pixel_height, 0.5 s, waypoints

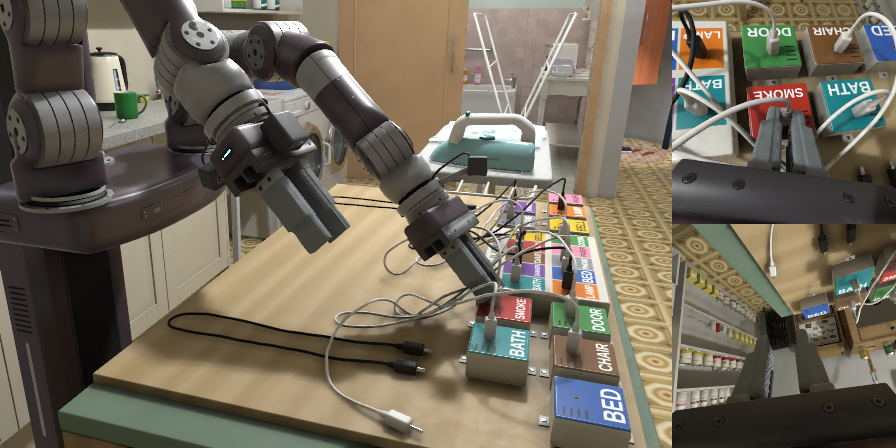R -11 193 542, 61 70 -36, 51 0 86, 26. L 197 323 690, 58 70 -40, -57 0 -82, 12. Base. Camera 390, 0 32 95, 100 0 0

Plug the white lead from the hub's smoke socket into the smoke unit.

R326233195500500500500 L487284070500500501488 B500500500
